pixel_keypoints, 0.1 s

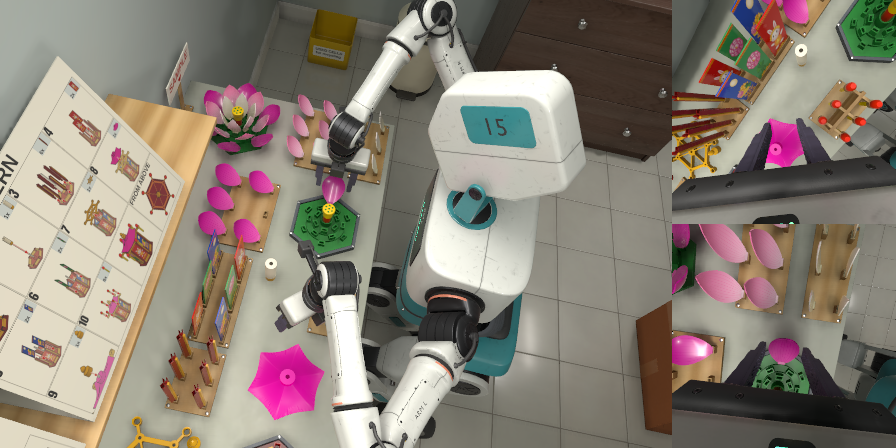R -4 -103 1433, -10 36 93, 98 21 2, 66. L -90 194 1166, -35 39 85, 78 -37 50, 46. Base. Camera 1265, 12 -48 -87

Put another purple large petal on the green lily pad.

R500389469479417472510431471 L474616500 B500500500
